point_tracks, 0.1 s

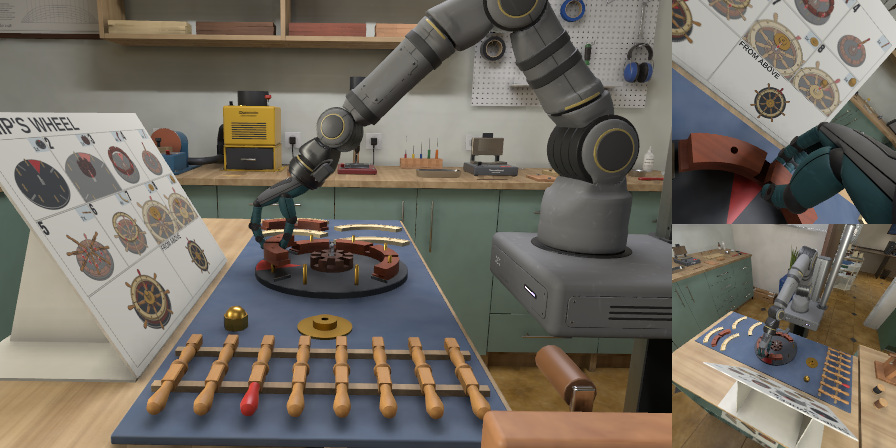R -106 30 847, -3 99 17, -98 -6 17, 19, tips 13 22 104, 18 53 106, 4 53 105. Base. Camera 268, 1 -98 -21
0: (272.6, 169.2, 0.827)
1: (283.0, 241.7, 0.844)
2: (260.7, 240.1, 0.850)
3: (0.013, 0.022, 0.104)
4: (0.018, 0.053, 0.106)
5: (0.004, 0.053, 0.105)
base: (0.000, 0.000, 0.000)

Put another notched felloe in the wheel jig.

0: (272.7, 173.6, 0.829)
1: (278.8, 245.5, 0.847)
2: (264.9, 244.5, 0.852)
3: (0.014, 0.035, 0.100)
4: (0.018, 0.043, 0.102)
5: (0.003, 0.050, 0.104)
